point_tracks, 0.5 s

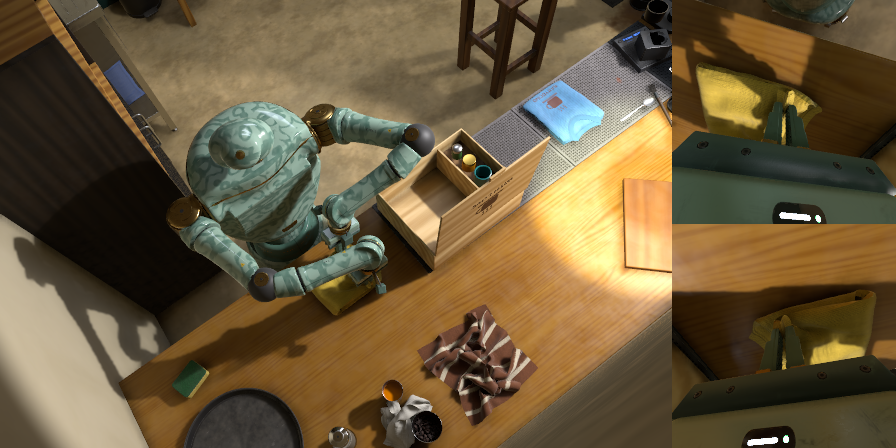R 95 167 1692, 4 43 90, -80 55 -23, 7. L 18 78 1753, 5 57 82, 82 -49 30, 7. Base. Camera 1650, -15 -43 -89
0: (367.0, 263.7, 1.584)
1: (369.9, 275.7, 1.696)
2: (362.9, 280.8, 1.689)
10: (338.8, 226.0, 1.655)
11: (344.1, 245.6, 1.757)
12: (337.1, 250.0, 1.749)
base: (0.000, 0.000, 0.000)

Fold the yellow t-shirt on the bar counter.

0: (370.7, 264.1, 1.604)
1: (372.4, 276.7, 1.714)
2: (366.1, 281.2, 1.708)
10: (343.0, 226.4, 1.675)
11: (346.8, 246.9, 1.776)
12: (340.3, 250.8, 1.768)
